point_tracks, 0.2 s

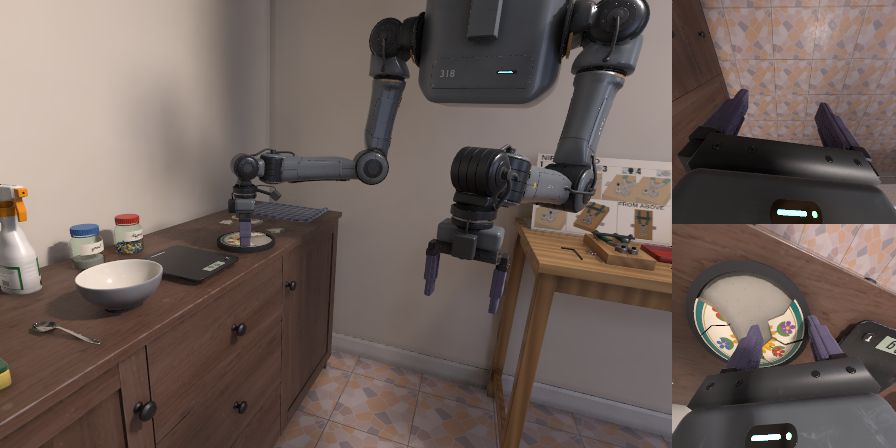R -264 41 1072, -5 96 26, 19 27 -94, 63. L 210 119 616, -5 96 26, 86 18 -48, 94. Base. Camera 1171, 5 -96 -26
0: (244.2, 196.8, 1.040)
1: (245.3, 232.8, 1.111)
2: (244.2, 241.5, 1.032)
10: (470.2, 225.3, 0.584)
11: (495.8, 303.5, 0.588)
12: (426.5, 285.1, 0.643)
base: (0.000, 0.000, 0.000)

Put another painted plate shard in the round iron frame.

0: (245.5, 190.2, 1.079)
1: (244.4, 225.5, 1.148)
2: (247.7, 233.2, 1.073)
10: (470.0, 225.3, 0.585)
11: (495.7, 303.5, 0.588)
12: (426.3, 285.1, 0.644)
